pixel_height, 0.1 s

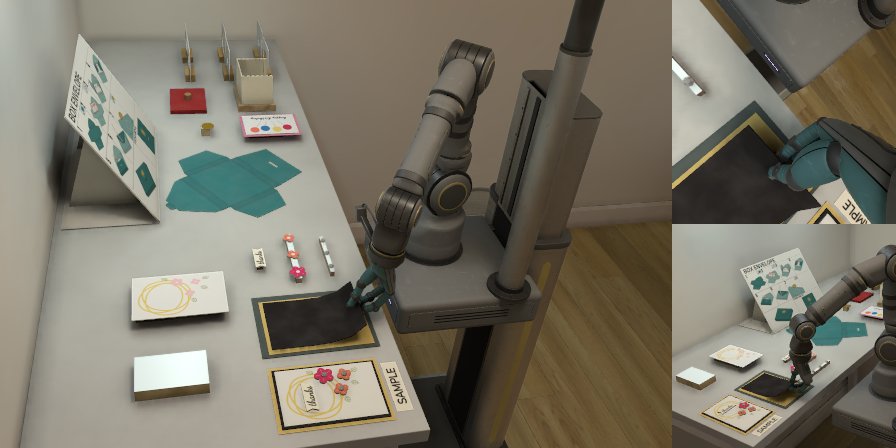R 98 866 966, -67 72 -19, 70 69 18, 0, tips 13 35 104, 18 42 105, 4 42 103. Base. Camera 900, 4 58 81, 100 -7 0

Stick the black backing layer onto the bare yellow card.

R353305030503500489501t506537475i498479488m501488493 B500500500
